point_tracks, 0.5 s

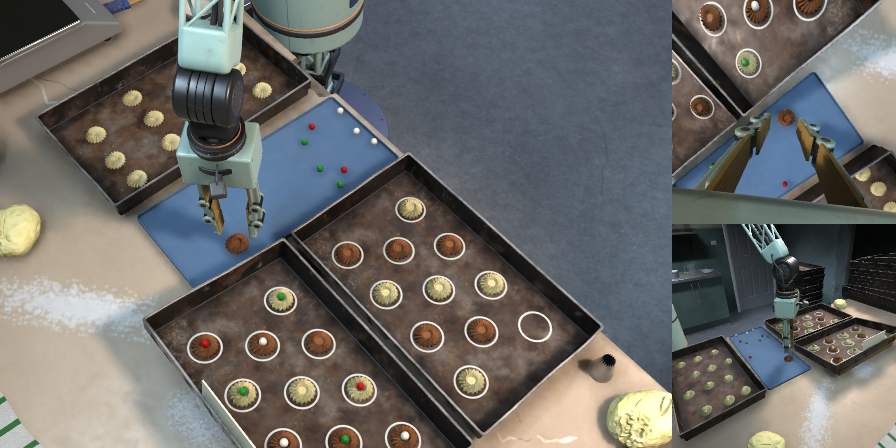R -183 -3 1372, 0 55 84, -99 -9 7, 52. Base. Camera 2111, 1 -54 -84
0: (226.3, 182.5, 1.272)
1: (254.1, 223.4, 1.370)
2: (215.0, 219.6, 1.374)
base: (0.000, 0.000, 0.000)

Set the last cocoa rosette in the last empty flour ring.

0: (225.5, 192.7, 1.300)
1: (252.1, 231.7, 1.399)
2: (213.7, 228.0, 1.403)
